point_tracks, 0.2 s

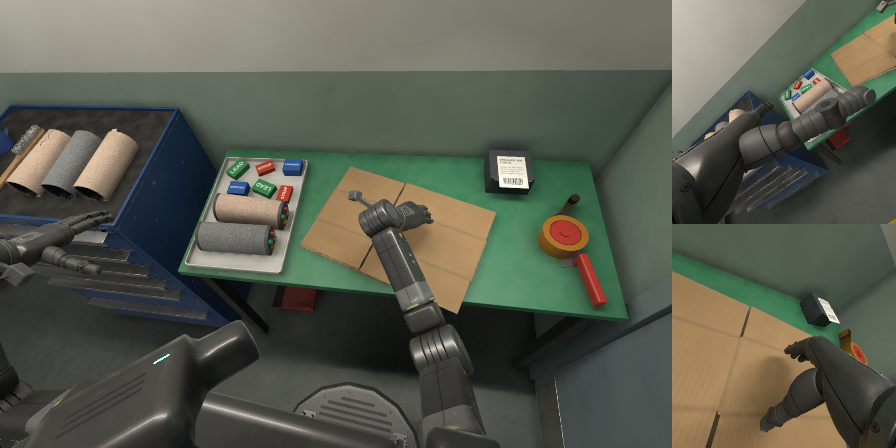R 189 13 1011, 14 51 85, 73 -64 26, 96, tips 15 -12 123, 21 106 124, 4 106 125, -13 107 122, -28 104 102. L -489 78 721, 12 53 84, -23 84 -50, 96, tips 123 -15 40, 27 -143 98, 4 -153 102, -17 -141 102, -17 -40 55. Base. Camera 945, -12 -53 -84
0: (404.4, 203.5, 0.909)
1: (389.0, 241.2, 0.996)
2: (417.6, 214.3, 1.026)
3: (0.015, -0.012, 0.123)
4: (0.021, 0.106, 0.124)
5: (0.004, 0.106, 0.125)
6: (-0.013, 0.107, 0.122)
7: (-0.028, 0.104, 0.102)
10: (36.4, 231.5, 0.620)
11: (68.2, 290.1, 0.692)
12: (101.5, 237.3, 0.750)
13: (0.123, -0.015, 0.040)
14: (0.027, -0.143, 0.098)
15: (0.004, -0.153, 0.102)
16: (-0.017, -0.141, 0.102)
17: (-0.017, -0.040, 0.055)
base: (0.000, 0.000, 0.000)

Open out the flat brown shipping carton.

0: (404.3, 203.6, 0.909)
1: (388.9, 241.3, 0.996)
2: (417.5, 214.3, 1.026)
10: (36.0, 231.8, 0.620)
11: (67.9, 290.3, 0.692)
12: (101.1, 237.4, 0.749)
15: (0.004, -0.153, 0.101)
17: (-0.017, -0.039, 0.055)
base: (0.015, -0.018, 0.039)
